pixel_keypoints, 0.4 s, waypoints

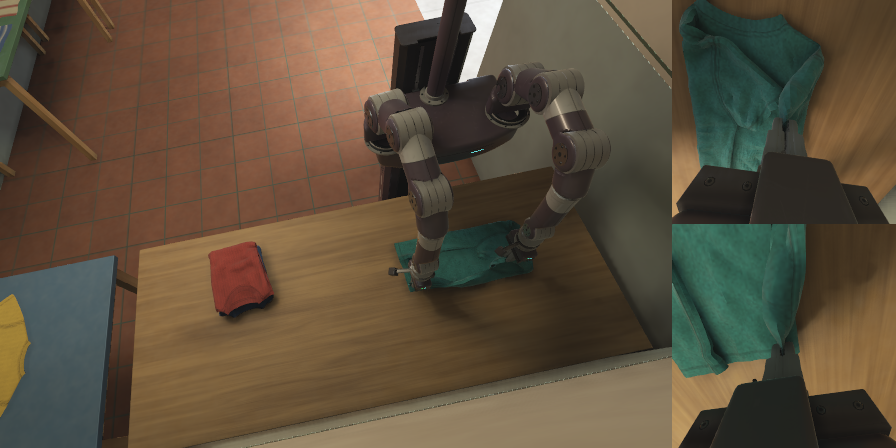R 277 204 1247, 7 43 90, 18 88 -43, 4. L 585 110 1206, 7 44 89, 19 87 -45, 6. Base. Camera 2073, -7 -43 -90

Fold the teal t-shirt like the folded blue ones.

R582567507576579506577585510 L679515530667543526663529529 B500500500
